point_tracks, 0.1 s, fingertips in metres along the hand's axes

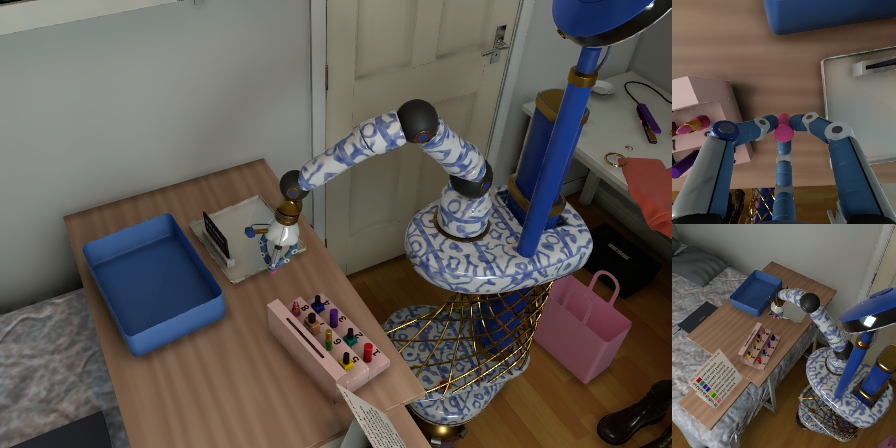R -163 101 1633, -26 77 58, 7 -59 81, 15, tips 0 -16 145, 13 8 145, -13 8 145. Base. Camera 1326, 2 -72 -69
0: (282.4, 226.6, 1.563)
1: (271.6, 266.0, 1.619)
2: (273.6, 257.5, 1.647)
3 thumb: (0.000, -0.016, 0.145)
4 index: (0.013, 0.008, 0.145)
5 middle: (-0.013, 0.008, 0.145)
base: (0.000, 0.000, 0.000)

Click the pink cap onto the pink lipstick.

0: (288.5, 233.0, 1.516)
1: (279.9, 271.9, 1.579)
2: (280.4, 266.7, 1.595)
3 thumb: (0.000, 0.005, 0.133)
4 index: (-0.013, -0.008, 0.125)
5 middle: (0.013, -0.007, 0.125)
